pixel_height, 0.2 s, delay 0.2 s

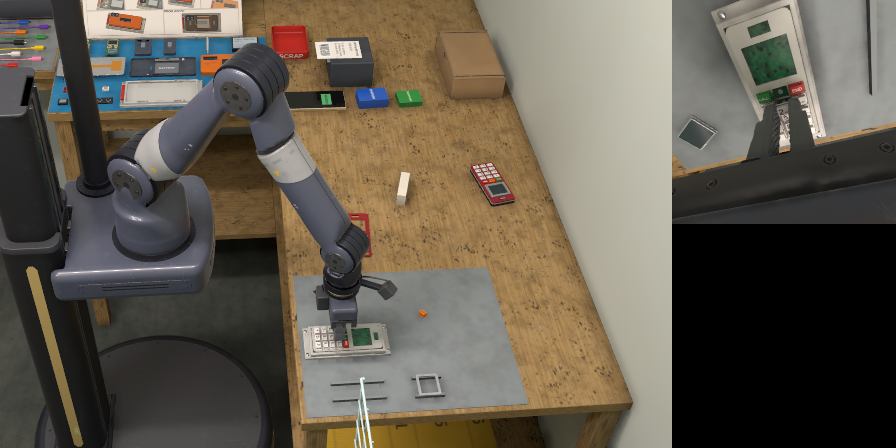R 63 1370 1124, -1 100 0, 10 0 -99, 12. Base. Camera 1410, 3 70 72, 100 -4 0

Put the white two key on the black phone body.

R338331033500500500515 B500500500
